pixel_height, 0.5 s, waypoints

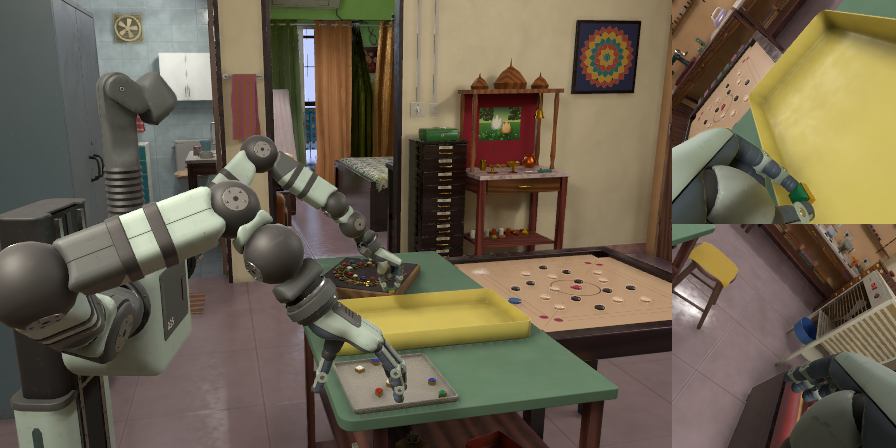R 22 361 655, 0 100 1, 100 0 -4, 81, tips 13 -10 103, 18 89 104, 3 90 105, -11 90 102. L 137 506 1436, 1 100 -1, -95 1 -30, 5, tips 13 -27 104, 13 -50 105, 6 -37 53, -8 -36 47. Base. Camera 595, 0 23 97, 100 1 0

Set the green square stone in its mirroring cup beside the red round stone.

R356385235 L383268086501491500495t500492498i501506498m500500500r500500500 B500500500
